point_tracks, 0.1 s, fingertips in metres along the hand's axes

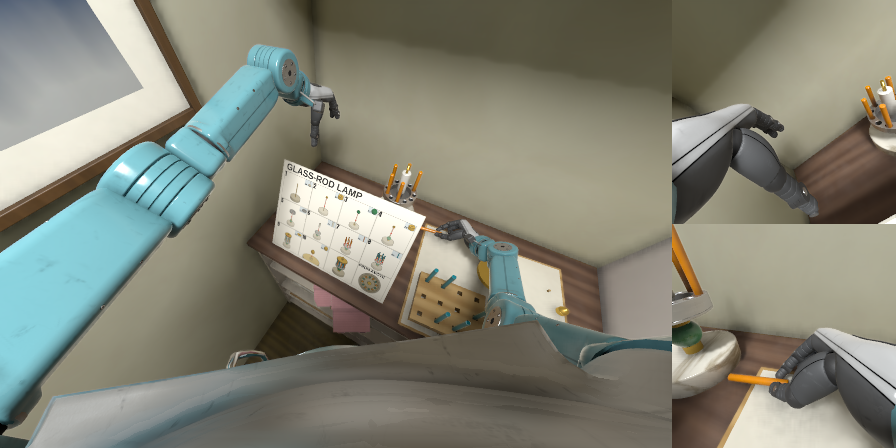R 370 28 804, -62 12 77, 49 -72 50, 0, tips 16 35 123, 16 57 124, 6 44 65. L -29 -259 602, 10 47 88, -47 80 -38, 96, tips 15 12 123, 21 -106 124, 4 -106 125. Base. Camera 701, 0 -57 -82
0: (475.1, 227.5, 0.711)
1: (437.4, 232.9, 0.799)
2: (438.8, 228.8, 0.809)
3 thumb: (0.016, 0.035, 0.123)
4 index: (0.016, 0.057, 0.124)
5 middle: (0.006, 0.044, 0.065)
10: (316.6, 80.8, 0.497)
11: (313.3, 140.9, 0.581)
12: (334.2, 113.4, 0.624)
13 thumb: (0.015, 0.012, 0.123)
14 index: (0.021, -0.106, 0.124)
15 middle: (0.004, -0.106, 0.125)
base: (0.000, 0.000, 0.000)

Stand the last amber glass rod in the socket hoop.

0: (475.5, 224.0, 0.704)
1: (438.1, 231.6, 0.792)
2: (439.4, 227.4, 0.803)
3 thumb: (0.016, 0.037, 0.123)
4 index: (0.016, 0.056, 0.124)
5 middle: (0.006, 0.045, 0.064)
10: (316.6, 80.8, 0.497)
11: (313.3, 140.9, 0.580)
12: (334.2, 113.3, 0.624)
